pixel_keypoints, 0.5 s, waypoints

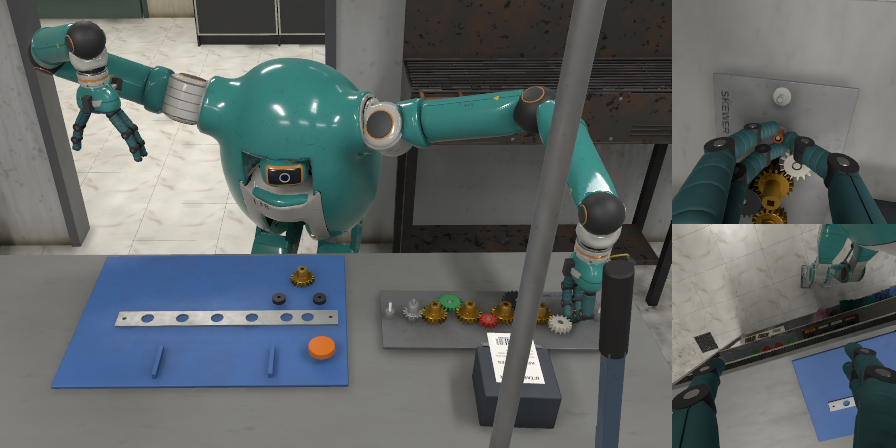R -481 -160 1463, 0 83 56, 97 14 -21, 126, tips 0 -75 146, 12 74 147, -12 74 147. L 448 167 1297, 2 79 62, 4 62 -79, 0, tips 0 7 145, 12 -14 147, -12 -4 146. Base. Camera 902, 0 -83 -56

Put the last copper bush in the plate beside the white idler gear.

R262307500i500500500m500500500 L749560500740643493733620506t500513500i500489500m500485500 B500500500
